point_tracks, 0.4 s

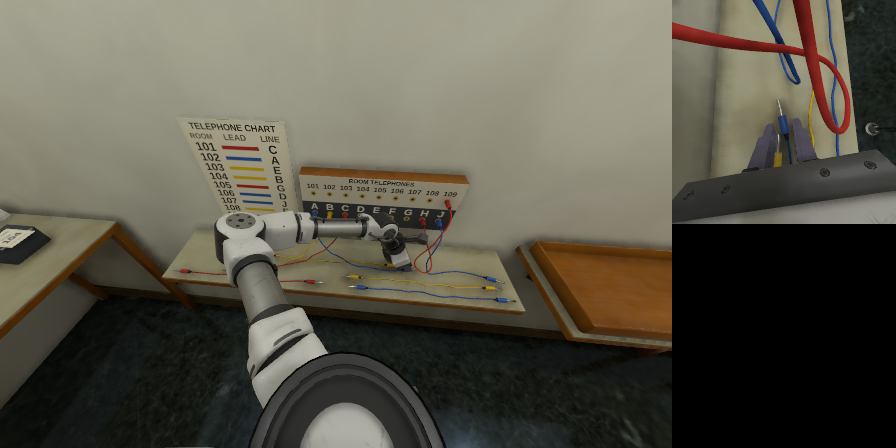R 241 138 759, 50 58 64, 7 71 -70, 23. Base. Camera 682, 0 -70 -71
0: (394.5, 245.4, 0.682)
1: (404.2, 258.3, 0.775)
2: (408.0, 269.1, 0.744)
base: (0.000, 0.000, 0.000)

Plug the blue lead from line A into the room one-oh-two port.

0: (394.7, 251.2, 0.690)
1: (403.8, 262.6, 0.785)
2: (408.1, 273.4, 0.755)
